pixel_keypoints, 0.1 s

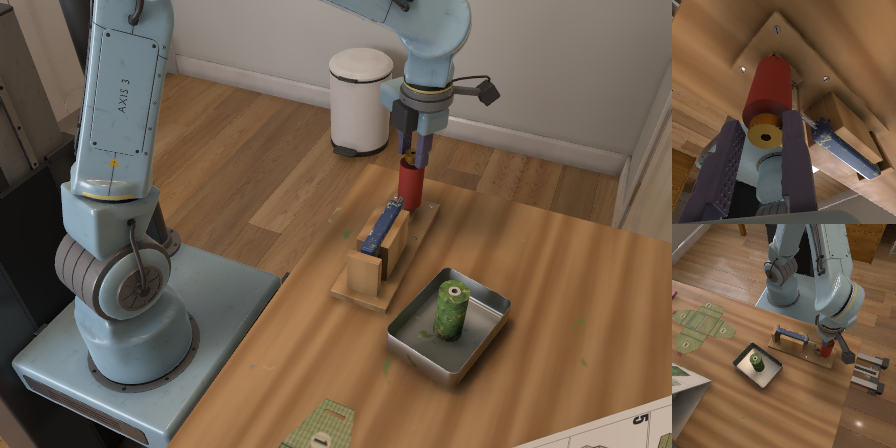R 117 -94 817, 0 75 67, 52 57 -64, 29. Camera 1419, -1 -74 -67

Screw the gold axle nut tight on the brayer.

R591283500570385502594413499
